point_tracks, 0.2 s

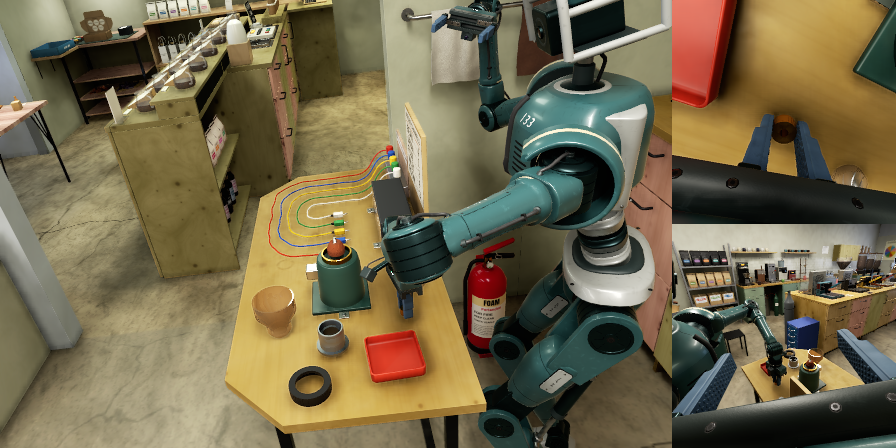R 298 -468 1259, -52 55 -66, -86 -35 38, 110. L 157 191 1167, 12 85 51, -22 -47 85, 24. Base. Camera 798, -12 -85 -51
0: (473.8, 17.2, 1.338)
1: (482.9, 36.9, 1.235)
2: (432.5, 25.8, 1.284)
10: (401.5, 264.1, 1.107)
11: (401.4, 301.4, 1.186)
12: (407.9, 313.3, 1.149)
base: (0.000, 0.000, 0.000)

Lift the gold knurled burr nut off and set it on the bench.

0: (473.9, 17.1, 1.338)
1: (483.0, 36.8, 1.235)
2: (432.6, 25.7, 1.284)
10: (401.8, 267.3, 1.111)
11: (403.4, 307.4, 1.180)
12: (406.4, 312.9, 1.163)
